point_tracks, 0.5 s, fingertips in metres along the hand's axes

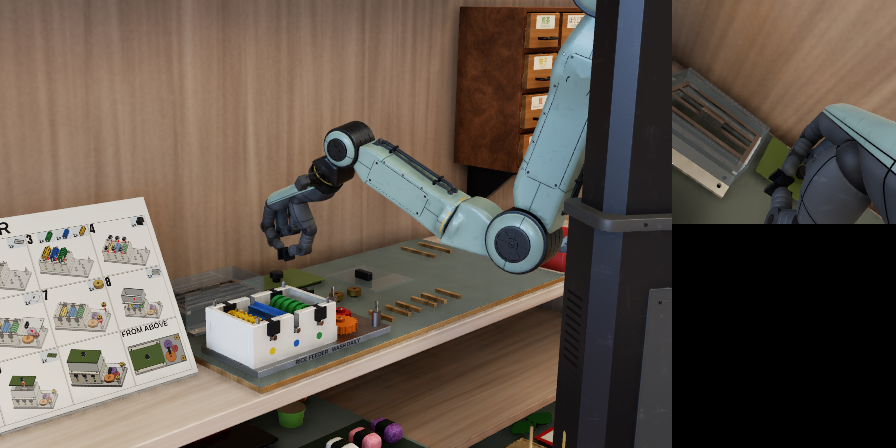R -92 55 1675, -6 95 30, -71 -25 66, 7, tips 22 37 129, 24 72 131, 8 54 76, -13 51 67. Base. Camera 579, 1 -97 -24
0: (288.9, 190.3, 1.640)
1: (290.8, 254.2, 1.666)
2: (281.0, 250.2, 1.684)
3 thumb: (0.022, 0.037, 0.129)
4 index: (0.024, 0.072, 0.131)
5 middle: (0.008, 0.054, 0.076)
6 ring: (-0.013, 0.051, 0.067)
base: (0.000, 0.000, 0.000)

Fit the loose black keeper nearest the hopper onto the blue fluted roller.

0: (292.7, 197.8, 1.522)
1: (293.7, 266.0, 1.550)
2: (285.9, 262.9, 1.564)
3 thumb: (0.023, 0.040, 0.127)
4 index: (0.024, 0.068, 0.129)
5 middle: (0.008, 0.053, 0.076)
6 ring: (-0.013, 0.052, 0.067)
